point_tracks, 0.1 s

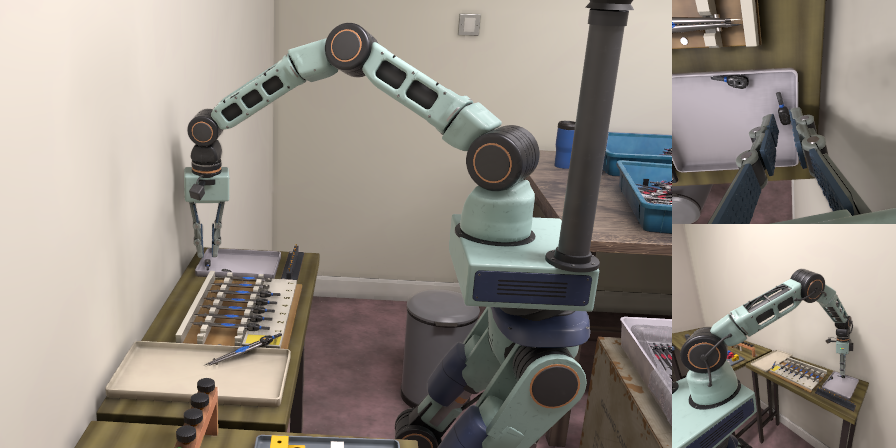R -289 52 1703, -6 91 41, -98 2 -18, 18. Base. Camera 1471, 4 -94 -33
0: (206.0, 196.8, 1.654)
1: (215.1, 245.9, 1.707)
2: (198.0, 246.3, 1.700)
base: (0.000, 0.000, 0.000)

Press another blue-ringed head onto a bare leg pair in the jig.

0: (206.4, 196.7, 1.653)
1: (215.3, 245.7, 1.706)
2: (198.2, 246.1, 1.699)
